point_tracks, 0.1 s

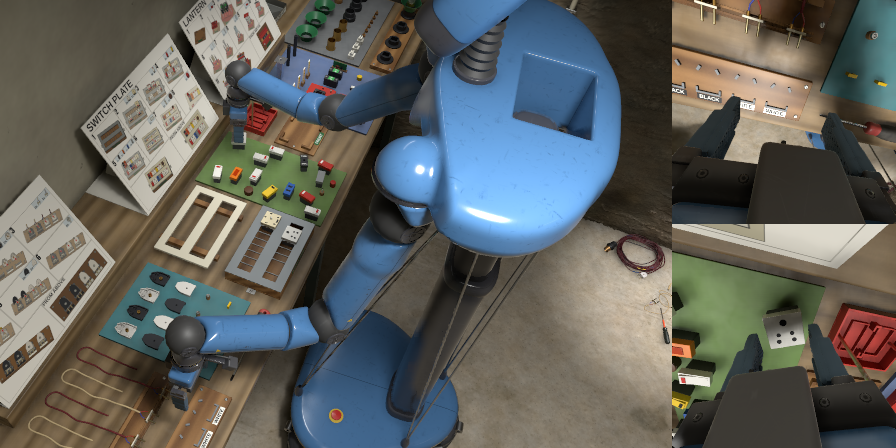R -294 -281 2002, -11 60 79, -5 -80 60, 53. L -315 349 1438, -12 60 79, 28 -74 61, 94. Base. Camera 1508, 11 -60 -79
0: (237.9, 100.9, 1.907)
1: (237.7, 139.2, 1.980)
2: (238.7, 122.0, 2.024)
10: (187.3, 358.5, 1.343)
11: (201.2, 360.1, 1.473)
12: (179.6, 406.6, 1.403)
base: (0.000, 0.000, 0.000)

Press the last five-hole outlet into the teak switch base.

0: (237.8, 101.8, 1.910)
1: (237.7, 140.0, 1.983)
2: (238.6, 122.7, 2.027)
10: (187.4, 358.3, 1.344)
11: (201.3, 359.9, 1.473)
12: (179.6, 406.4, 1.403)
